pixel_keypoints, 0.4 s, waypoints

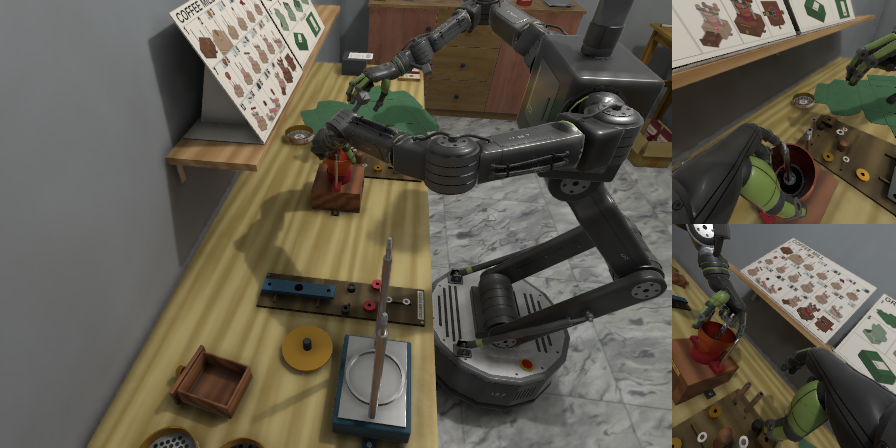R 88 -371 1254, -41 77 48, -86 -15 -49, 75, tips 15 3 124, 23 91 125, 6 96 125, -10 40 66, -21 40 59. L 7 -197 1141, 32 39 86, 78 41 -48, 57, tips 14 2 125, 15 -95 125, 6 -45 63, -10 -43 56, -22 -42 51. Base. Camera 760, 0 -75 -66

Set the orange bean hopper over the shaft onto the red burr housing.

R518285490519344489500341513t500518500i500482500m500480500r500500500l499500499 L486319450514370453489355457t501506500i500494500m500502507r500501504l500502505 B501500500
